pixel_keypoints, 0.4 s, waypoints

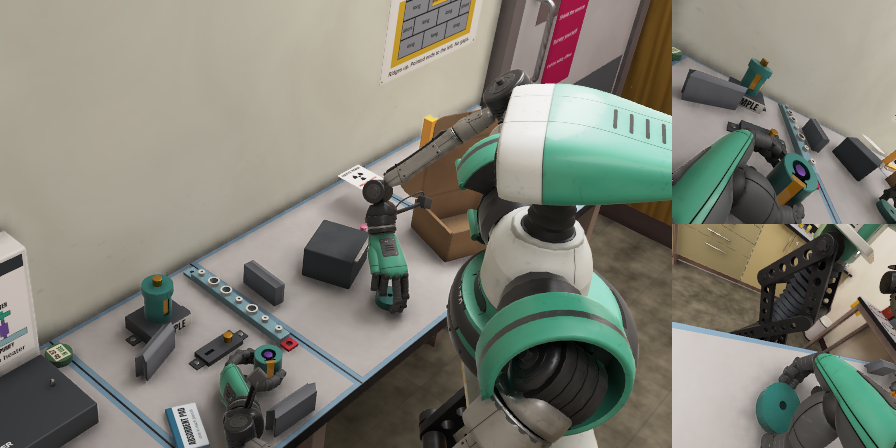R 114 149 1870, -8 80 59, 29 58 -76, 62, tips 15 8 124, 23 86 126, 6 85 125, -10 40 66, -21 39 60. L -128 260 1640, 53 -16 83, 80 41 -43, 46, tips 15 -15 124, 24 -76 125, 6 -77 125, -10 -43 56, -22 -42 51. Base. Camera 1220, 9 -81 -58

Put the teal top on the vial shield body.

R560538500548588498559622502t500502500i500491500m500498500r500500500l500500500 L389740500441719502419700498t501488498i500506499m500505499r500501500l501501500 B500500500
